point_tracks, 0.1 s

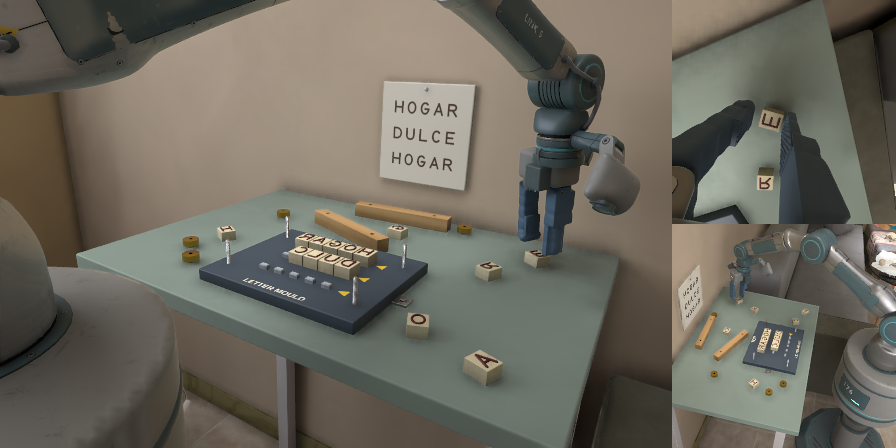R 337 34 761, 7 93 35, 33 31 -89, 37. Base. Camera 311, 2 -95 -32
0: (555.8, 170.4, 0.719)
1: (536.0, 238.3, 0.787)
2: (562.4, 251.1, 0.736)
base: (0.000, 0.000, 0.000)

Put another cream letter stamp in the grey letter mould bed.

0: (555.4, 180.3, 0.725)
1: (535.8, 246.9, 0.792)
2: (562.0, 260.2, 0.741)
